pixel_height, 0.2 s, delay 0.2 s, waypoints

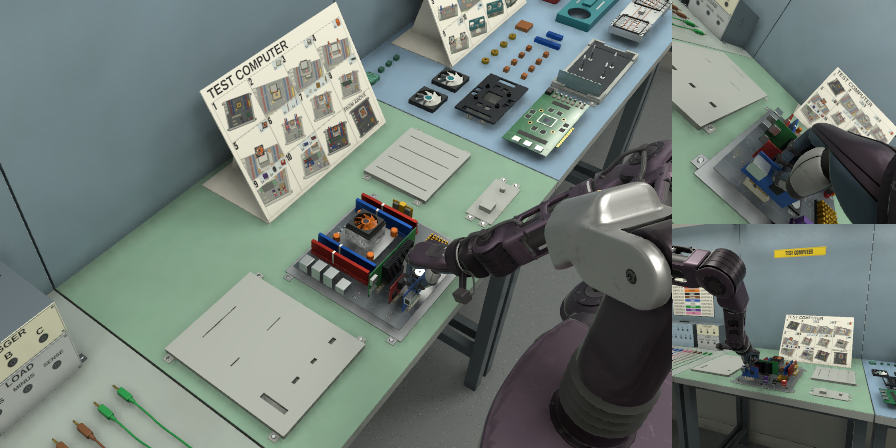R 144 979 800, -15 98 10, -81 -18 56, 0, tips 12 35 103, 19 43 105, 5 42 104, -9 36 48, -18 35 44. Base. Camera 1043, 0 72 70, 100 0 0

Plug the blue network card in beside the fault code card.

R414288050499500500500t504530482i497483491m498485490r500500500l500501499 B500500500
